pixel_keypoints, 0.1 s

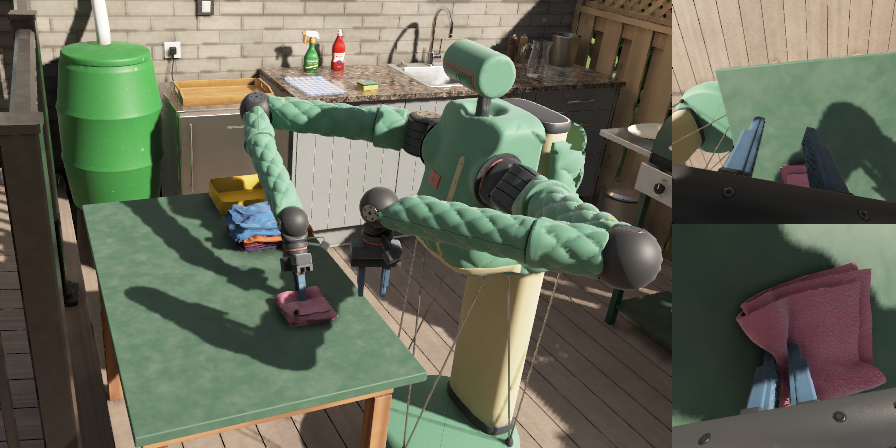R -97 201 1941, 11 99 7, 40 2 -92, 10. L 81 151 1585, -6 90 43, -99 -2 -10, 39. Base. Camera 1856, 7 -90 -44

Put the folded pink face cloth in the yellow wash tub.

R460544500464607498466608502 L539528500 B500500500
